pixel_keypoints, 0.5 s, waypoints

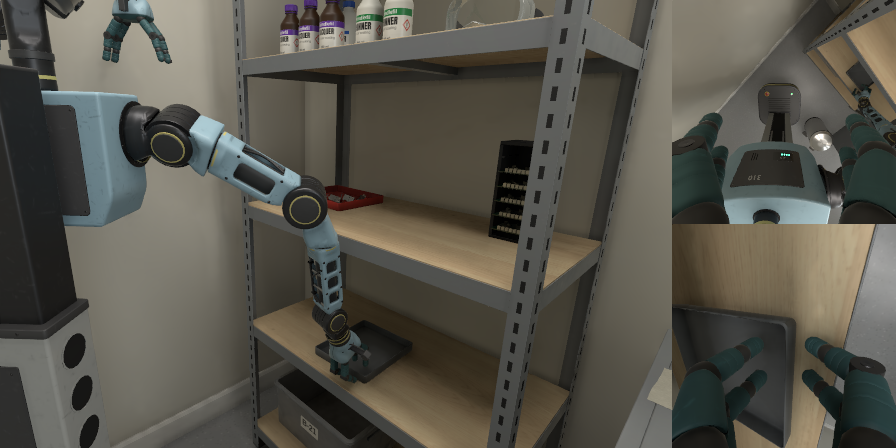R 49 393 1083, 29 77 57, -61 61 -51, 38, tips 19 -27 132, 19 28 132, -19 26 132, -19 -25 131. L -485 -409 966, -2 96 27, 100 3 -1, 112, tips 19 66 131, 19 -66 131, -19 -66 131, -19 66 131. Camera 1235, 2 -96 -27

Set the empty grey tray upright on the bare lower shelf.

R487650435510678443494710435t500494500i500506500m500507500r500493500 L295168499329250500276249500
